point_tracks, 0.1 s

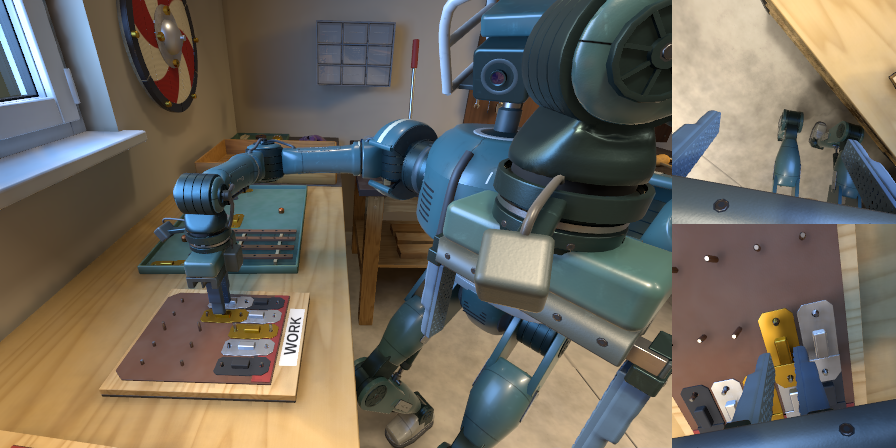R -206 140 593, -2 89 46, 2 -46 89, 19. L 120 107 244, -2 89 46, -58 -39 72, 110. Base. Camera 455, 2 -89 -46
0: (210.0, 243.5, 0.538)
1: (216.9, 308.4, 0.576)
2: (223.9, 294.0, 0.610)
10: (550.1, 224.5, 0.189)
11: (429.0, 316.5, 0.291)
12: (599.3, 444.7, 0.197)
base: (0.000, 0.000, 0.000)

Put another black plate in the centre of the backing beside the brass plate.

0: (208.2, 224.9, 0.545)
1: (215.3, 290.3, 0.582)
2: (222.0, 277.0, 0.617)
10: (550.2, 224.4, 0.189)
11: (429.0, 316.4, 0.291)
12: (599.3, 444.5, 0.197)
